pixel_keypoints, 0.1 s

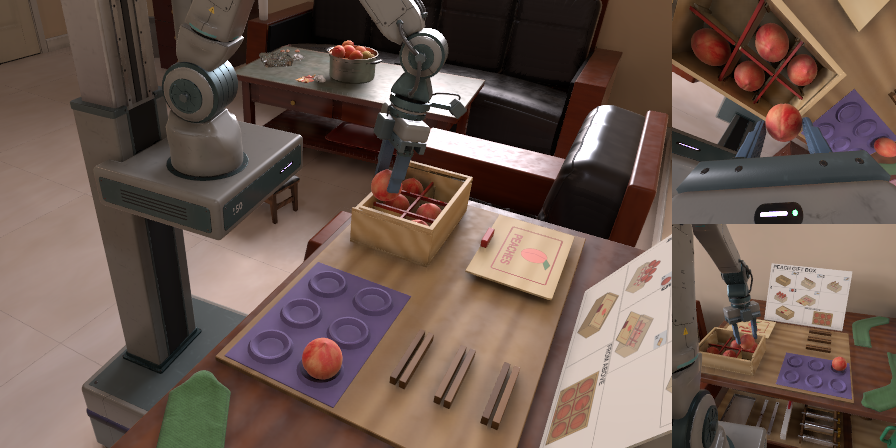R 93 -82 1012, -22 85 48, 27 53 -81, 52. Camera 1401, 4 -84 -54

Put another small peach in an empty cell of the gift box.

R573332511548413508561438513
